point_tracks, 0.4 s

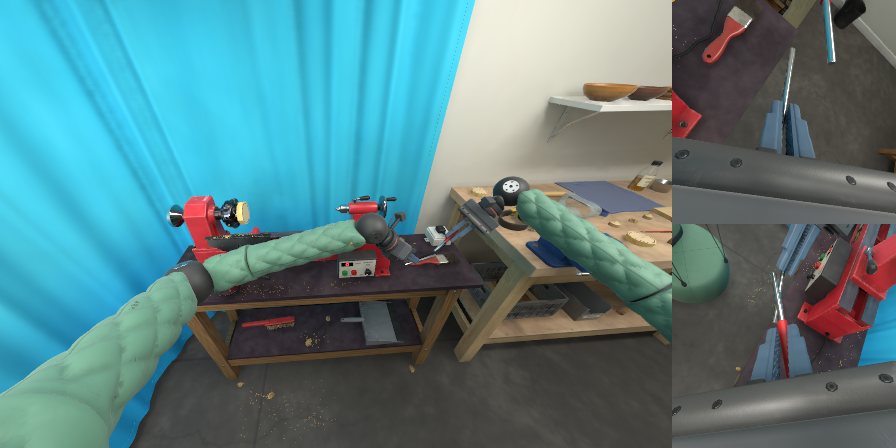R 376 41 729, -68 66 31, -60 -75 28, 10. L 249 113 723, 73 48 49, 38 32 -87, 6. Base. Head -5 36. Camera 718, 0 -80 -60
0: (483.3, 210.6, 0.692)
1: (453.8, 239.1, 0.725)
2: (447.0, 232.0, 0.733)
10: (389.8, 241.6, 0.664)
11: (415.1, 259.8, 0.712)
12: (409.6, 256.1, 0.734)
base: (0.000, 0.000, 0.000)
head: (-0.086, 0.630)

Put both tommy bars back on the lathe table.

0: (494.2, 228.3, 0.762)
1: (465.8, 252.4, 0.794)
2: (461.7, 248.1, 0.806)
10: (412.1, 251.8, 0.732)
11: (432.8, 267.8, 0.782)
12: (429.4, 264.1, 0.799)
base: (0.000, 0.000, 0.001)
